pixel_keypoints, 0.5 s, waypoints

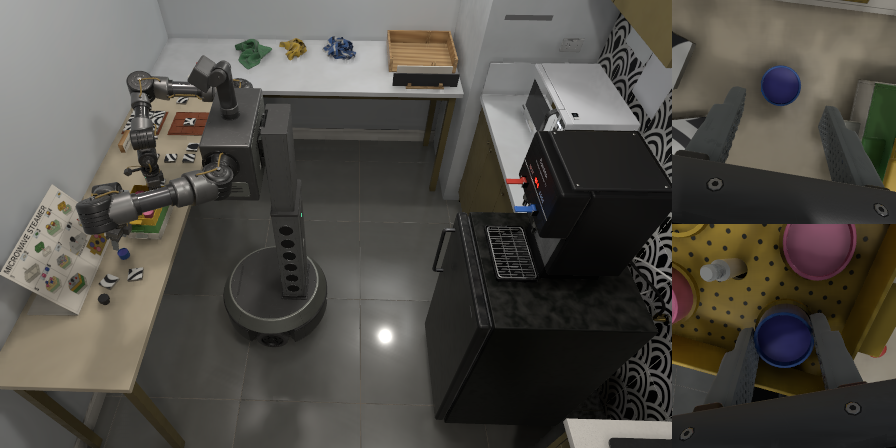R -763 -121 1961, -13 70 70, -46 -67 58, 41. L -848 66 1824, -30 60 75, 13 -75 65, 58. Base. Camera 1522, 0 -65 -76

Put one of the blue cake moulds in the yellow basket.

R315423501321464499318448503 L283496500 B500500501
